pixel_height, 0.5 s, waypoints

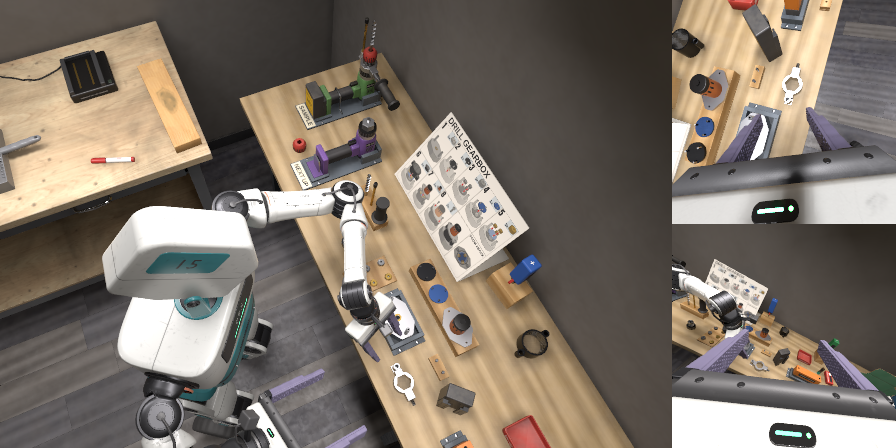R 46 1042 122, 81 37 45, 56 -28 -78, 128. L 189 1372 312, 37 90 -23, -67 9 -74, 80. Base. Camera 1506, 4 90 43, 100 -4 0

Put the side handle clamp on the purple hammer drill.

R337403464500500500500 L398374060494488509500 B500500500
